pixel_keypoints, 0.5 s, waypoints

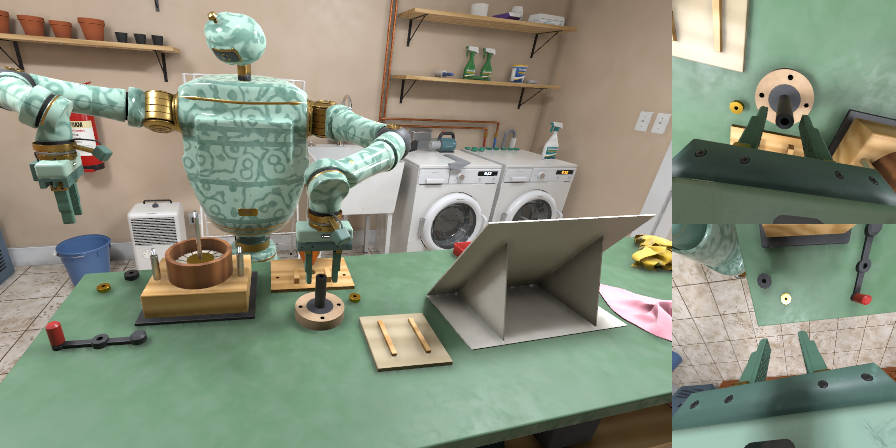R -563 -22 738, -6 92 39, 36 38 -85, 40. L -31 113 743, -6 92 39, -98 1 -18, 45. Base. Camera 493, 6 -92 -39

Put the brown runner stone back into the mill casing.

R224400500 L486527523469601521499599521 B500500500
